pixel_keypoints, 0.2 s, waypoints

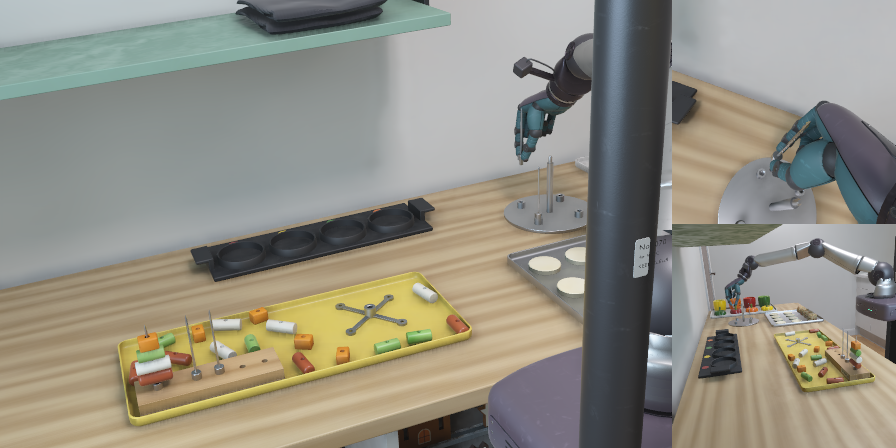R 351 -136 1575, -17 92 36, -20 -39 90, 2, tips 15 34 125, 16 59 126, 7 44 67, -10 42 60, -21 40 55. Base. Camera 1498, -9 -91 -41

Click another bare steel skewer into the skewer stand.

R700335512687427514683424510t501505499i500495499m500500500r501499501l501500500 B499500500
